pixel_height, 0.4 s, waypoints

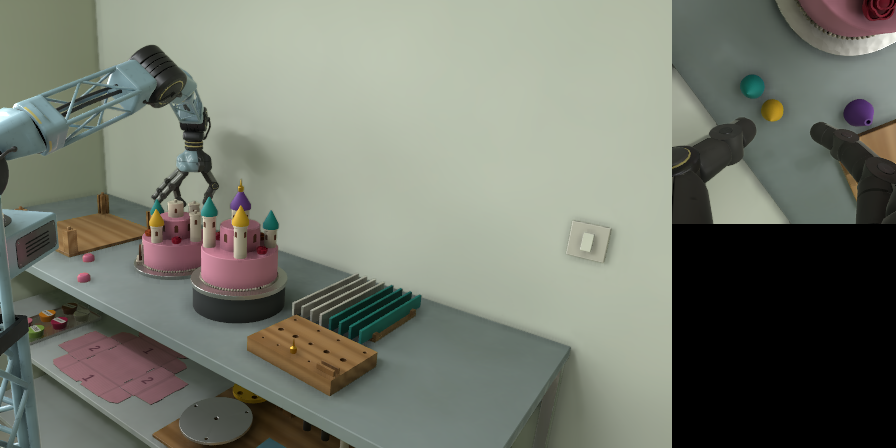R -453 509 1827, 0 100 -1, -91 -1 -42, 53, tips 0 -40 175, 30 124 157, 0 37 178, -30 125 157. Base. Camera 658, 2 29 96, 100 -6 0

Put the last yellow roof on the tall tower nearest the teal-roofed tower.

R197206117502491500499t500500500i500500500m500500500r500500500 B500500500
